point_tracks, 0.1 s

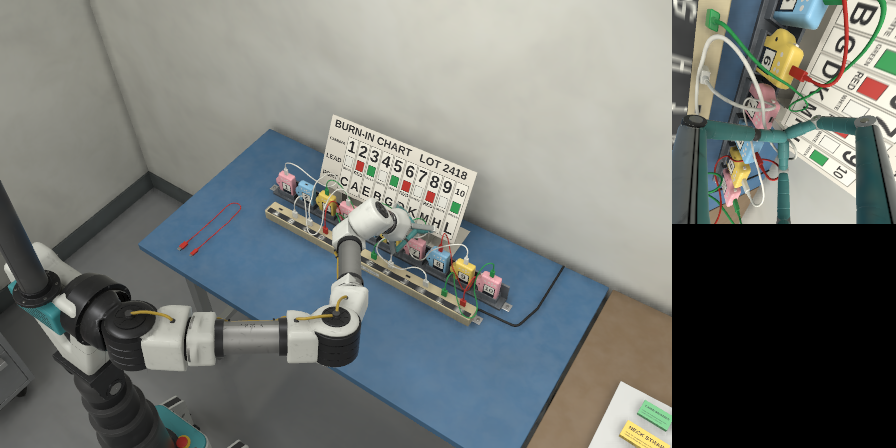R 231 22 1838, 52 12 85, 48 -86 -17, 0, tips 0 -2 164, 7 3 167, -7 3 167. Base. Camera 2300, -4 -66 -75
0: (400.6, 225.6, 1.736)
1: (417.7, 234.0, 1.839)
2: (421.4, 227.7, 1.836)
3: (0.000, -0.002, 0.164)
4: (0.007, 0.003, 0.167)
5: (-0.007, 0.003, 0.167)
base: (0.000, 0.000, 0.000)

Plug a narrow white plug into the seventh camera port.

0: (400.6, 225.4, 1.735)
1: (417.8, 233.9, 1.838)
2: (421.5, 227.6, 1.835)
3: (0.000, 0.001, 0.162)
4: (-0.002, -0.002, 0.162)
5: (0.003, -0.002, 0.161)
